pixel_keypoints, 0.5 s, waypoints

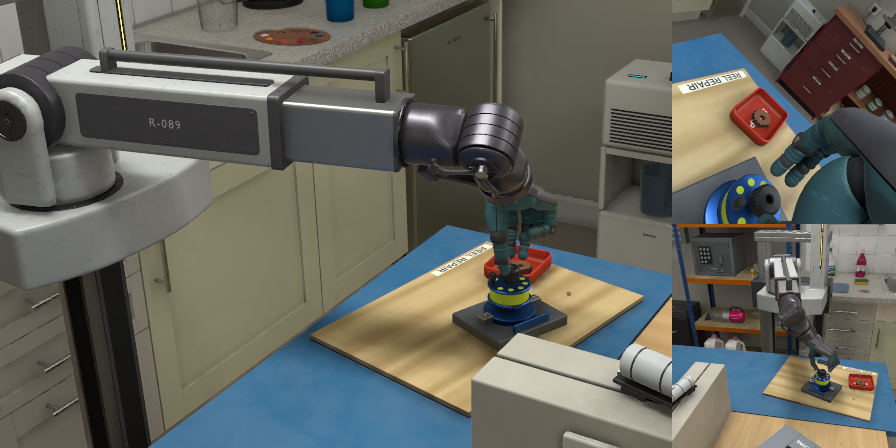R 230 44 1425, 7 92 39, 47 -38 80, 33, tips 14 23 122, 24 71 123, 6 71 122, -8 32 78, -18 32 70. Camera 751, -6 -91 -41

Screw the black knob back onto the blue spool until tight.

R673437503674573505671551503t500505500i500493500m500495500r500500499l500500500
